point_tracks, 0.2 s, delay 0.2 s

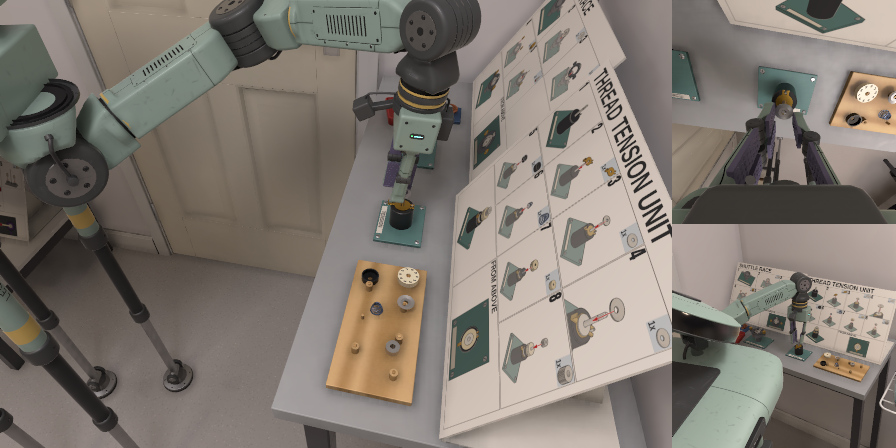R 96 -60 689, -9 68 73, -9 73 -68, 22. Camera 529, -2 -71 -70
0: (415.0, 117.1, 0.602)
1: (397.9, 174.8, 0.704)
2: (398.0, 193.0, 0.675)

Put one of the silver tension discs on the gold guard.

0: (414.5, 123.1, 0.609)
1: (397.6, 180.7, 0.709)
2: (397.7, 196.3, 0.684)
